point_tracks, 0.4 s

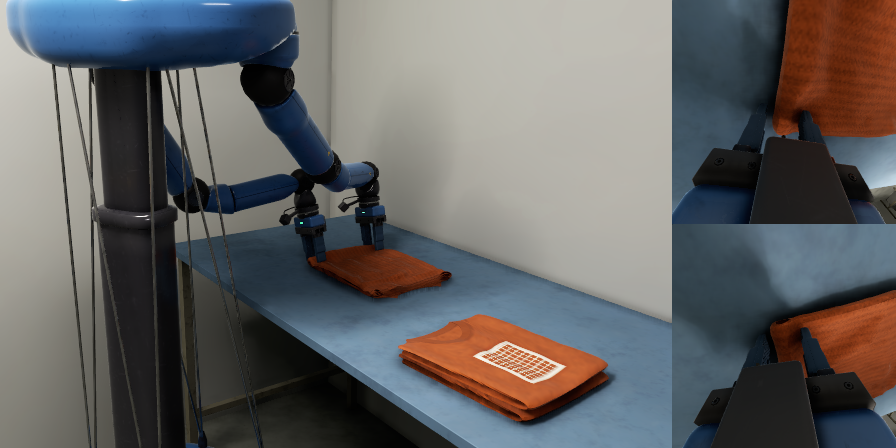R 115 67 2099, 11 99 9, 56 1 -83, 47. L -58 96 1981, 18 97 14, 56 2 -83, 47. Base. Camera 1435, 1 -97 -26
0: (368.4, 206.1, 2.089)
1: (366.0, 244.4, 2.127)
2: (379.1, 245.2, 2.072)
10: (307.3, 215.7, 1.964)
11: (321.1, 256.7, 1.953)
12: (308.9, 255.3, 2.008)
base: (0.000, 0.000, 0.000)

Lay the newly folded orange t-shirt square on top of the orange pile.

0: (368.7, 207.1, 2.090)
1: (366.3, 245.3, 2.128)
2: (379.4, 246.2, 2.072)
10: (307.3, 216.9, 1.964)
11: (321.1, 257.9, 1.953)
12: (308.9, 256.5, 2.008)
